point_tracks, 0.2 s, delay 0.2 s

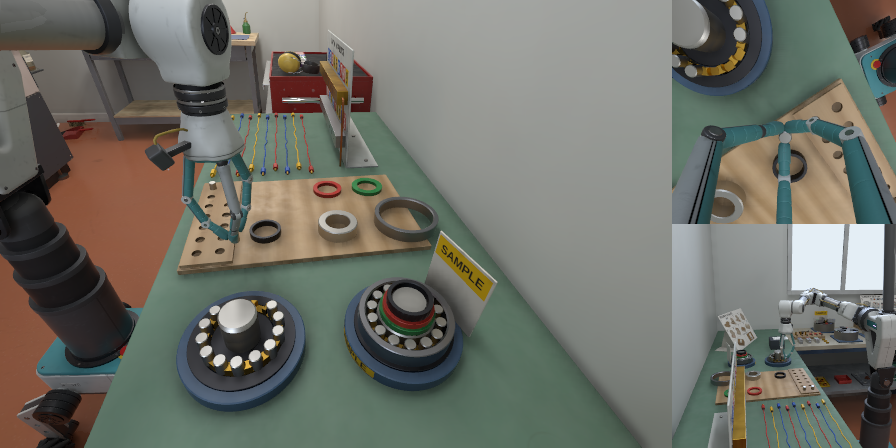R -176 15 514, -4 80 60, -58 -51 63, 10, tips 0 -6 199, 6 3 199, -18 11 199. Base. Camera 1270, 3 -80 -60
0: (215.9, 167.0, 0.442)
1: (233.1, 236.8, 0.505)
2: (226.6, 227.4, 0.524)
3: (0.000, -0.006, 0.199)
4: (0.006, 0.003, 0.199)
5: (-0.018, 0.011, 0.199)
base: (0.000, 0.000, 0.000)

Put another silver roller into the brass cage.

0: (236.9, 208.3, 0.372)
1: (253.4, 281.4, 0.438)
2: (246.9, 273.2, 0.450)
3: (0.000, -0.004, 0.199)
4: (0.001, 0.003, 0.197)
5: (-0.012, 0.008, 0.197)
